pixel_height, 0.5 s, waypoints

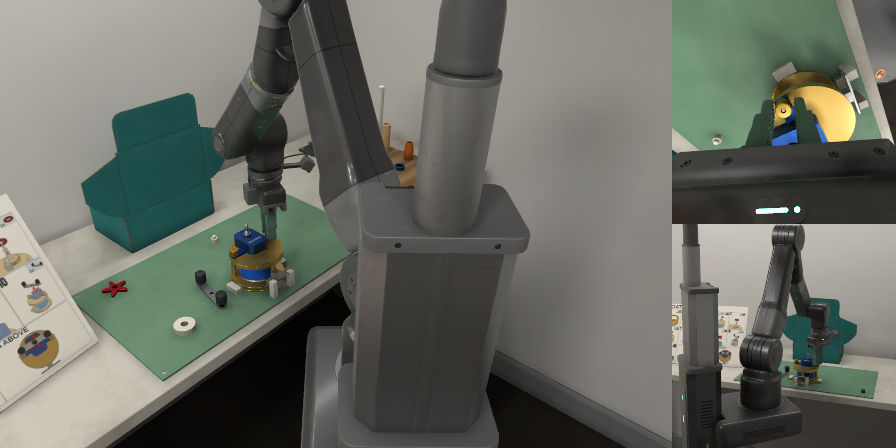R -131 615 961, 0 100 0, 40 0 -92, 21. Base. Camera 703, 1 53 85, 100 -2 0

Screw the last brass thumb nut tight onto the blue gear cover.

R268229088500400500486 B500500500
